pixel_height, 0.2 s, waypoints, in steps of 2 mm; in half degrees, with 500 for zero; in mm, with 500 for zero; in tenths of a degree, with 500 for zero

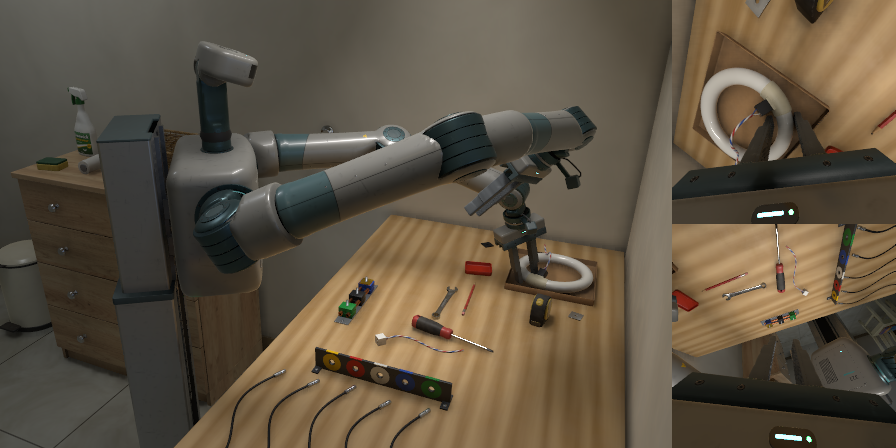R 305 488 1193, -62 75 23, -65 -32 -69, 29. L 521 779 1421, 27 96 7, -92 28 -28, 39. Base. Camera 1553, 0 40 92, 100 1 0

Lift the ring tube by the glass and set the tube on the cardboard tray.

R475208532 L525273388500500500505 B500500500
